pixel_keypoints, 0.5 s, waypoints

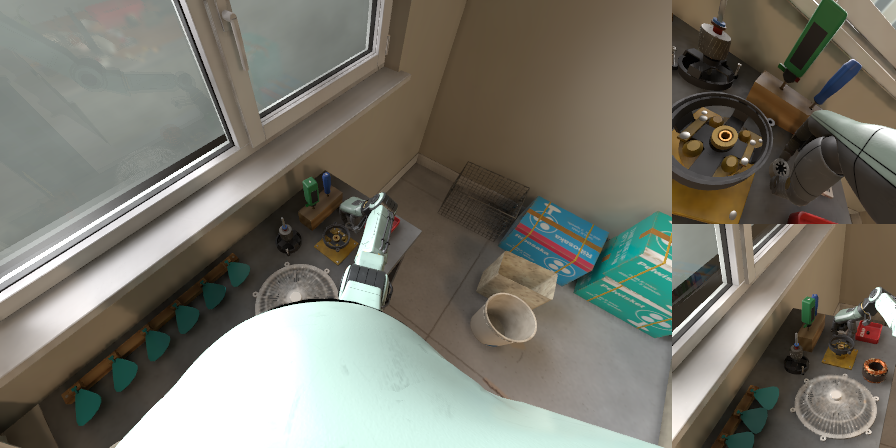R 55 1 1099, -1 55 83, -63 -65 42, 13, tips 19 33 148, 21 79 150, 9 53 78, -13 50 70. Base. Head -8 56. Camera 935, 0 -56 -83

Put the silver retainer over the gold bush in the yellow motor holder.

R512457417512490427509485422t502515496i502487496m500501498r500500498 B500500500 E499500
